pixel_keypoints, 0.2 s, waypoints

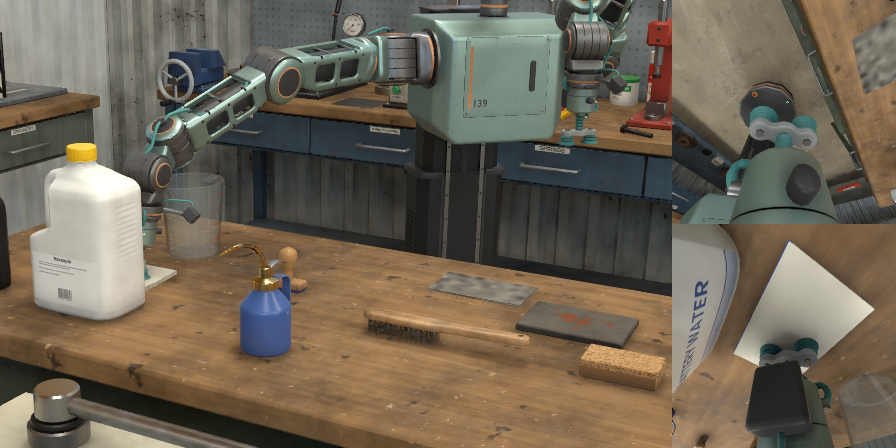R -356 94 1885, -12 98 17, -34 -20 92, 0. L 454 -152 1971, -1 96 28, -95 7 -29, 40. Camera 636, 1 -96 -28

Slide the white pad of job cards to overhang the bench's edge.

R328482498328580503326575503 L744284499725380499753378499
